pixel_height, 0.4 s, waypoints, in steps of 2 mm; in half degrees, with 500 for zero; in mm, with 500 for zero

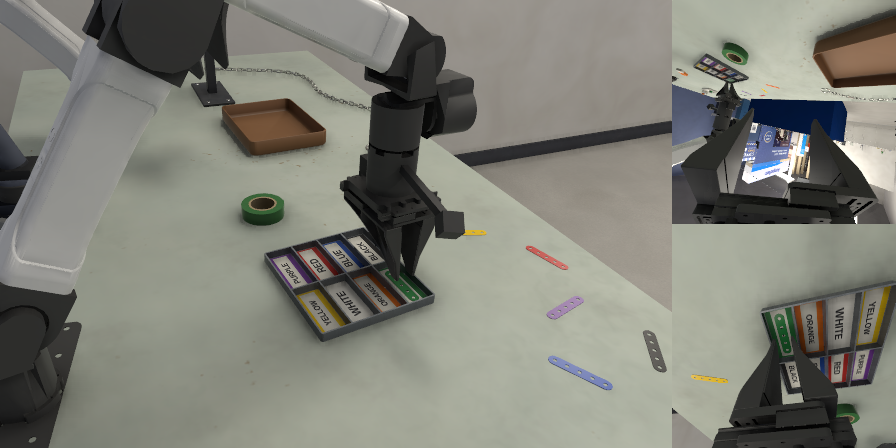R 93 382 519, 0 100 0, -89 0 -46, 19. L -195 247 869, 72 63 -29, 33 5 94, 75. Camera 1210, 2 53 85, 100 -3 0

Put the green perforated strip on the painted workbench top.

R402277407500500500500 L209066482
